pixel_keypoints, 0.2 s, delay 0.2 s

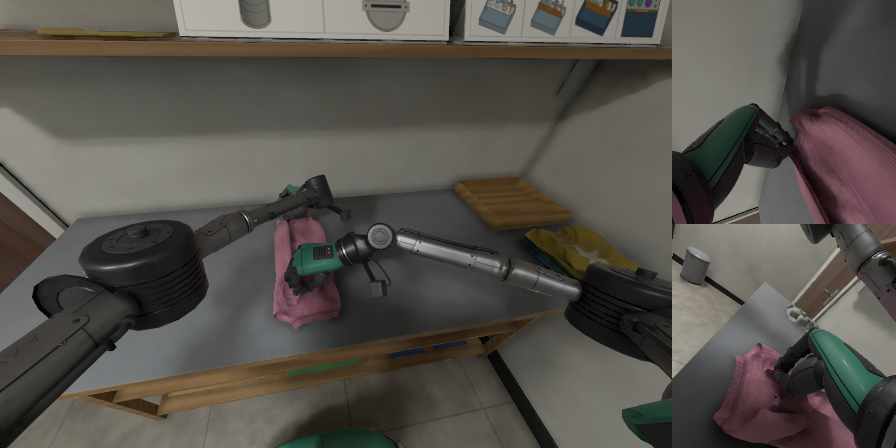R -84 143 495, -40 70 60, -91 -25 -32, 0, tips 16 35 123, 21 48 125, 6 48 126, -12 47 122, -28 50 109. L -147 -25 693, -64 56 53, -1 68 -74, 0, tips 15 -41 124, 21 -53 126, 4 -47 124, -13 -47 121, -28 -49 109. Base. Head -9 34. Camera 1280, 2 -73 -68

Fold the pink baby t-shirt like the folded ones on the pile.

R480546500472598509450593490t500489501i499523501m497522499r500517499l500518500 L474449500450494484453479515t500518501i500482499m501476501r501484499l500479500 B500500500 E499500
